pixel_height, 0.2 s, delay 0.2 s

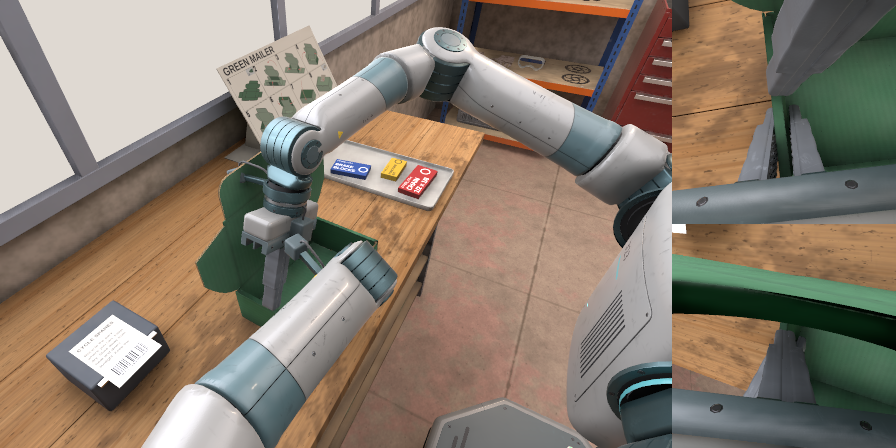R -108 520 398, -18 93 -31, 47 36 80, 0. L -90 579 380, -46 85 27, 51 0 86, 13. Base. Camera 606, 0 66 75, 100 0 0

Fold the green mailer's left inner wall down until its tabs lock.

R271292100502500499500 L284329027500500500500 B500500500
